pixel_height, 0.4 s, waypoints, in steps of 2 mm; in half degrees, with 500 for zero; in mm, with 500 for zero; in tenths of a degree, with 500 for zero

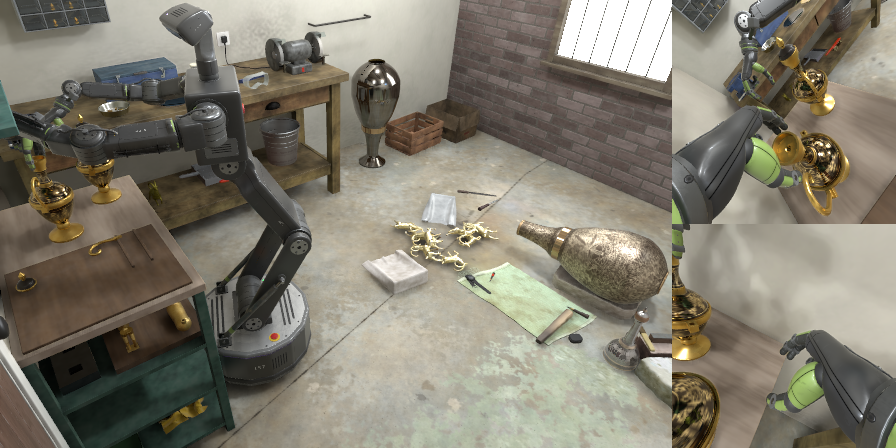R -1078 767 1617, 6 94 -33, -77 -17 -62, 65, tips 15 7 124, 24 86 125, 6 87 125, -10 40 67, -21 39 60. L -967 689 1337, 0 100 0, 23 0 -97, 69, tips 14 -5 124, 24 -89 126, 7 -89 126, -10 -42 63, -22 -40 56. Base. Camera 1785, 0 58 82, 100 0 0

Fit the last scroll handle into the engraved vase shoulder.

R052143509500500500501t500500500i500500500r500500500l500500500 L036159548500500500499t500500500i500500500m500500500r500501502l501500503 B500500500
